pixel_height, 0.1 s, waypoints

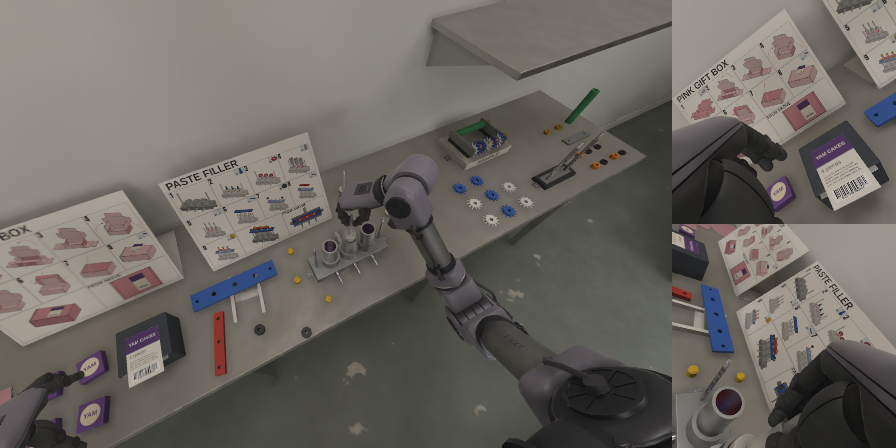R 40 569 364, -4 100 3, -95 -5 30, 4, tips 15 37 124, 21 56 125, 5 55 126, -12 43 56, -28 39 51. L -455 560 -34, 0 100 0, 56 0 -83, 96, tips 15 12 123, 26 -105 124, 5 -106 125, -16 -106 122, -40 -102 103. Base. Head -34 58. Camera 775, 0 85 53, 100 0 0

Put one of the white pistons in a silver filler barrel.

R350226181498500500496t502513496i499494498m500495497r500500500l500500501 L073411216 B500500500 E501500
